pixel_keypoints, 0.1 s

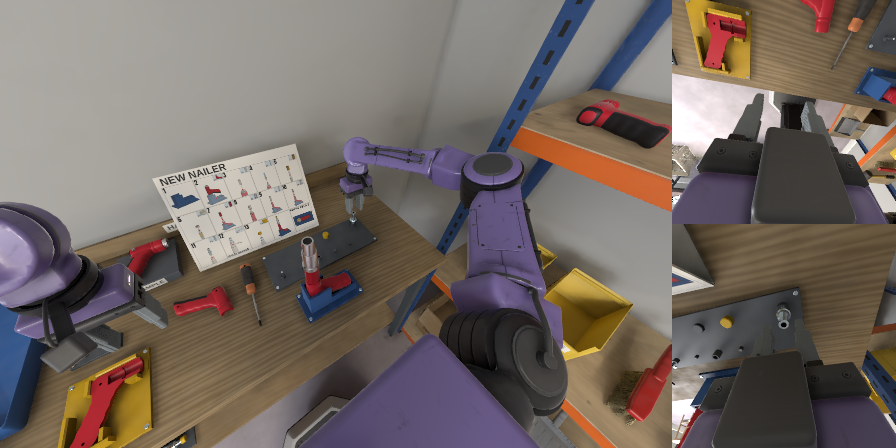R 64 -59 786, 0 70 72, 87 -35 34, 31. L -315 165 354, -2 69 73, 85 -37 37, 56. Base. Head -34 46. Camera 621, 0 -69 -72

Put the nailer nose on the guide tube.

R519433504511478504523471504 L239602500 E500500
